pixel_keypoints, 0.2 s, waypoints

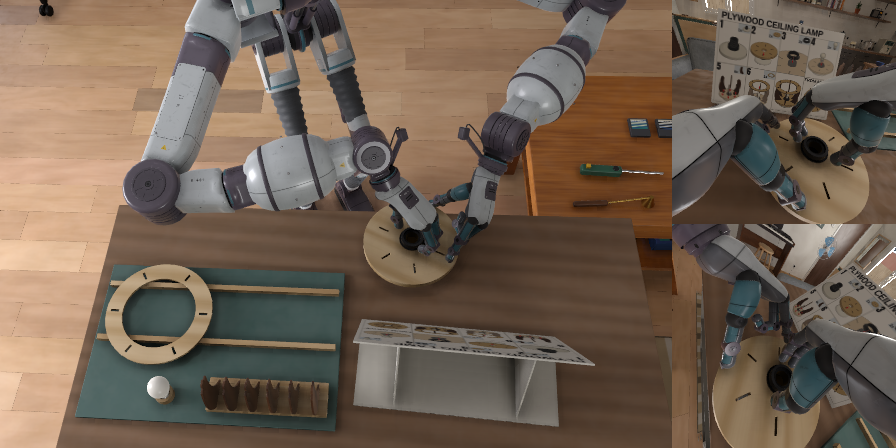R 173 21 1497, 3 52 86, 71 59 -38, 58, tips 21 19 153, 34 97 155, 10 97 155. L 243 12 1509, -60 51 62, -20 -84 51, 85, tips 22 13 152, 22 -130 153, 8 -54 93. Base. Camera 1394, -4 -51 -86

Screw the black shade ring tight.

R578470500557504497592522503t500499500i500500500m500499500 L643464500599476501612538499t500500500i500500500m500500500 B500500500
